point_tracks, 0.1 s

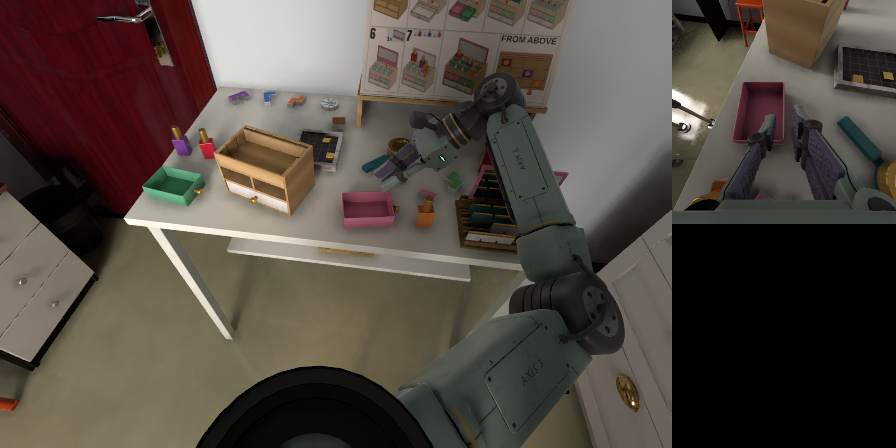R 108 -96 693, -71 48 52, -5 -77 64, 20. Base. Camera 543, 0 -64 -77
0: (435.4, 143.2, 0.630)
1: (387.5, 184.2, 0.680)
2: (384.7, 171.3, 0.705)
base: (0.000, 0.000, 0.000)

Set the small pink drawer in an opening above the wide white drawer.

0: (429.6, 151.2, 0.645)
1: (383.1, 190.8, 0.694)
2: (380.5, 177.9, 0.720)
